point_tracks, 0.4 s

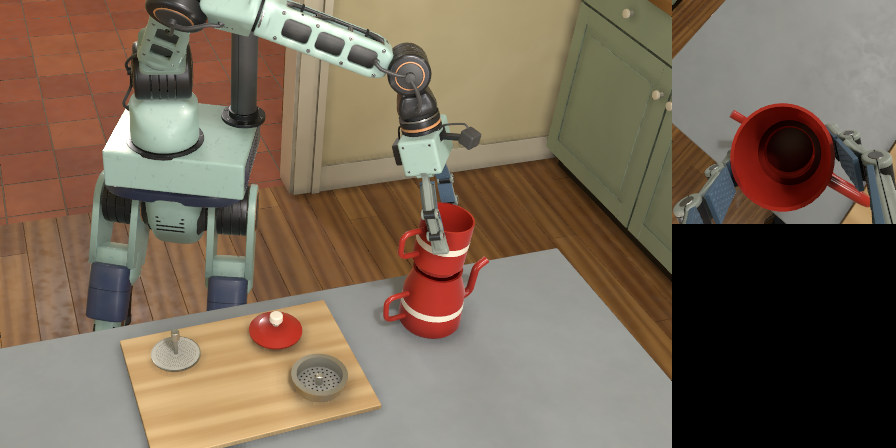R 180 7 1518, 25 86 45, -30 51 -81, 87. Camera 1094, 7 -80 -59
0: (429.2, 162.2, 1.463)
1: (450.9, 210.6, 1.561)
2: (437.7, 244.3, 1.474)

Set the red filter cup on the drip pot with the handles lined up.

0: (424.1, 171.8, 1.472)
1: (448.7, 218.1, 1.566)
2: (436.4, 250.9, 1.490)
